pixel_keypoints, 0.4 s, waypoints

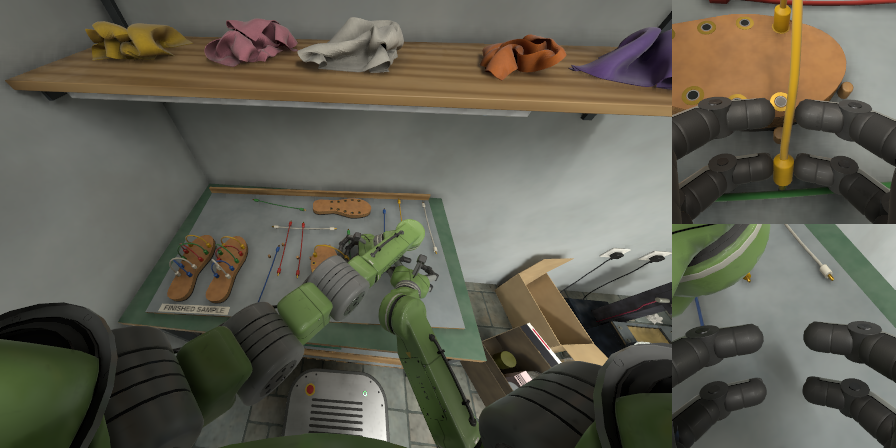R 230 129 671, 39 -21 90, 88 37 -30, 21, tips 18 -18 131, 18 19 131, -18 19 131, -18 -19 131. L 18 113 789, -77 32 55, 7 -81 58, 10, tips 18 13 130, 18 -13 131, -18 -13 131, -18 13 131. Base. Camera 727, 0 -62 -78

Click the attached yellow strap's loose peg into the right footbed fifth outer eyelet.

R571590500570559498580566502t500499500i500500500m500500500r500500500 L533533500504543496504550504t500495500i500508500m500501499r500499499 B500500500
